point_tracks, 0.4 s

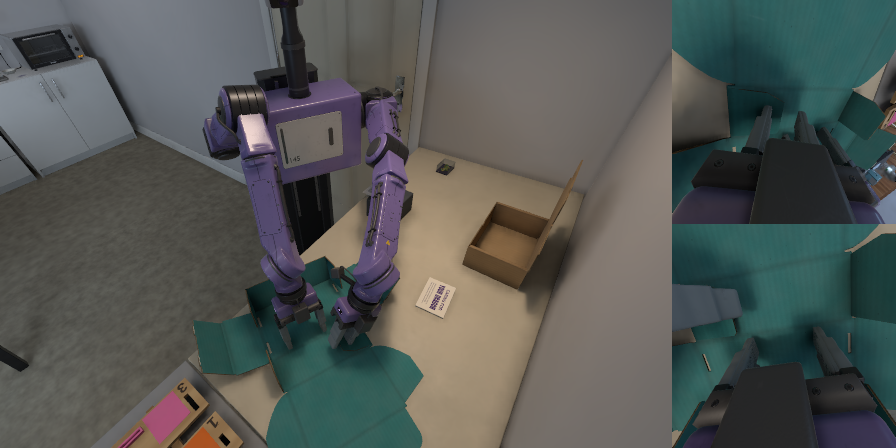R -74 265 765, 18 86 48, -88 35 -31, 80. L 13 268 735, -33 81 48, -83 0 -56, 35. Base. Camera 725, -6 -73 -68
0: (292.5, 295.0, 0.707)
1: (322.8, 322.8, 0.780)
2: (285.4, 341.8, 0.749)
10: (359.2, 302.2, 0.677)
11: (330.8, 340.1, 0.720)
12: (350.0, 335.3, 0.750)
base: (0.000, 0.000, 0.000)

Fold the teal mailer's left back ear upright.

0: (281.6, 298.9, 0.706)
1: (313.4, 326.8, 0.777)
2: (274.8, 345.4, 0.748)
10: (359.4, 304.5, 0.677)
11: (330.9, 342.2, 0.720)
12: (350.1, 337.3, 0.751)
